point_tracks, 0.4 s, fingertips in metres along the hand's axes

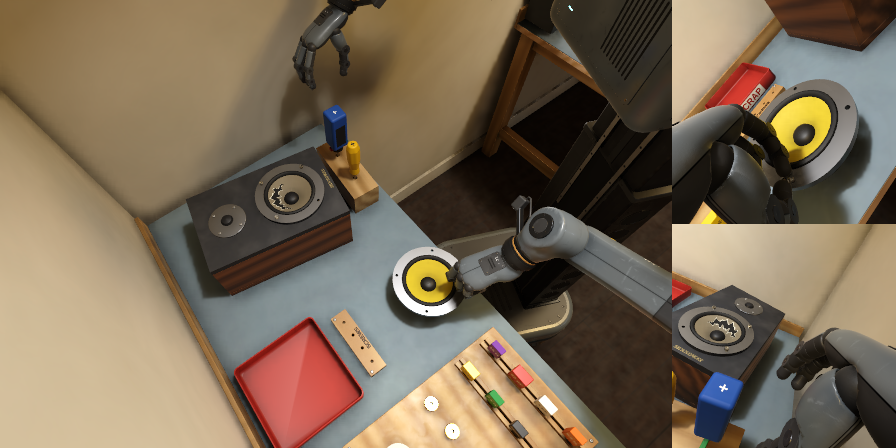R -20 -332 932, 11 68 73, -90 38 -22, 64, tips 16 6 123, 27 87 125, 6 87 125, -16 88 121. L 273 120 864, 8 49 87, 97 -25 5, 0, tips 17 -36 108, 25 -54 109, 6 -44 68, -13 -41 61. Base. Camera 928, -9 -48 -87
0: (318.4, 18.8, 0.845)
1: (342.7, 68.7, 0.941)
2: (308.6, 80.1, 0.923)
3 thumb: (0.016, 0.006, 0.123)
4 index: (0.027, 0.087, 0.125)
5 middle: (0.006, 0.087, 0.125)
6 ring: (-0.016, 0.088, 0.121)
10: (479.9, 257.0, 0.760)
11: (471.8, 279.8, 0.865)
12: (462.6, 282.3, 0.864)
13 thumb: (0.017, -0.036, 0.108)
14 index: (0.025, -0.054, 0.109)
15 middle: (0.006, -0.044, 0.068)
16 ring: (-0.013, -0.041, 0.061)
base: (0.000, 0.000, 0.000)

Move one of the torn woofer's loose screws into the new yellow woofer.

0: (318.4, 18.8, 0.845)
1: (342.8, 68.6, 0.941)
2: (308.5, 80.2, 0.923)
3 thumb: (0.016, 0.006, 0.124)
4 index: (0.028, 0.087, 0.125)
10: (474.9, 260.4, 0.766)
11: (467.4, 282.7, 0.871)
12: (458.3, 285.2, 0.870)
13 thumb: (0.018, -0.038, 0.106)
14 index: (0.025, -0.052, 0.107)
